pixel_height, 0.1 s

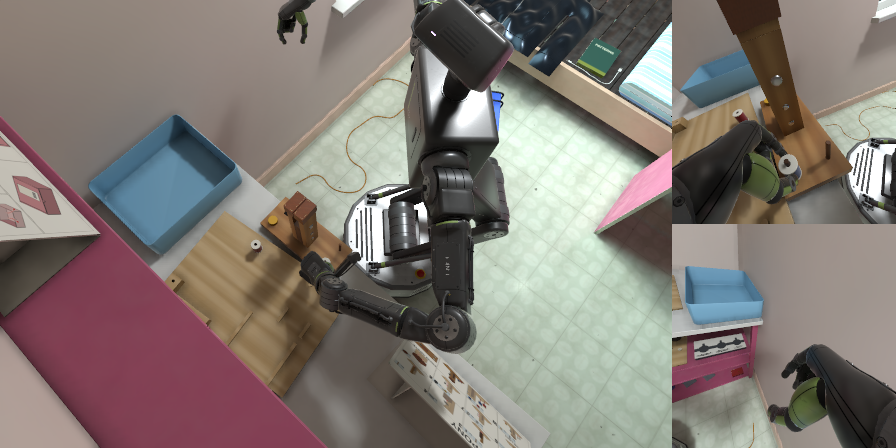R -130 1055 1045, 3 94 -35, -100 2 -3, 27, tips 15 18 125, 15 76 125, 6 44 74, -10 40 66, -21 39 60. L -26 1199 337, 22 94 25, 76 -1 -65, 14, tips 16 -26 124, 15 -65 125, 7 -45 63, -10 -43 56, -22 -41 51. Base. Camera 1261, 1 93 36, 100 -1 0

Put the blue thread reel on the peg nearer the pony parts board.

R292039206500500500501t500499500i500500500m500500500r500500499l500500500 L323263059500500500486t501487497i502512497m500500500r500500500l501501501 B500500500
